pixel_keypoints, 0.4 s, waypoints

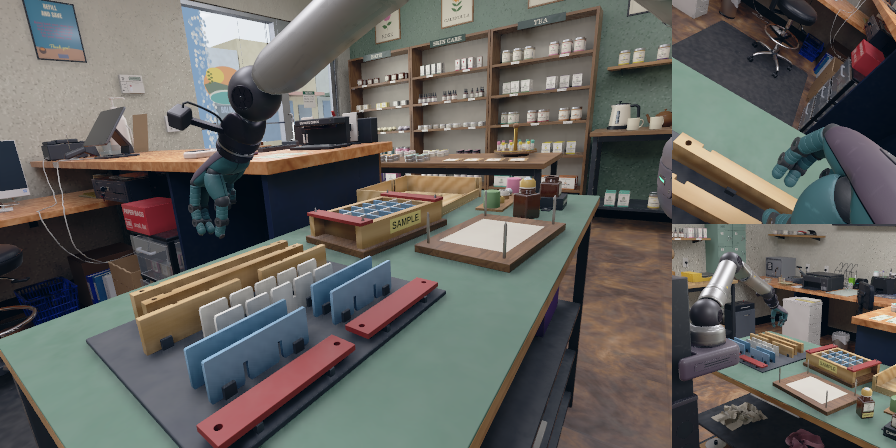R -210 7 629, 0 99 17, -74 -11 66, 29, tips 15 25 124, 24 68 125, 6 69 125, -10 40 66, -22 39 60. Base. Camera 291, -8 -96 -26

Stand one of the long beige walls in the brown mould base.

R379425572389527568373521570t500500500i500501500m500499500r500500500l500500500 B499500500
